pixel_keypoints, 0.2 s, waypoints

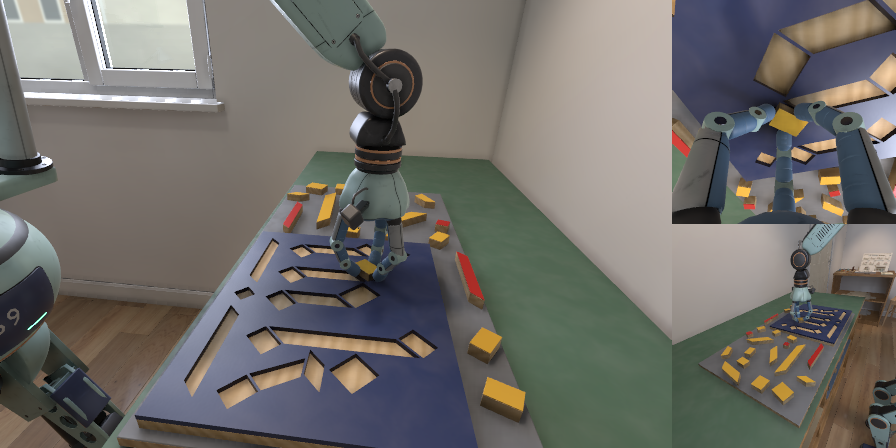R 50 62 524, -2 90 42, -61 -35 71, 25, tips 0 -19 146, 18 11 147, -18 10 147. Base. Camera 324, 2 -90 -43

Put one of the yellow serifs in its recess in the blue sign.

R538446500539568511526554490t500501499i495500498m504499498 B500500500
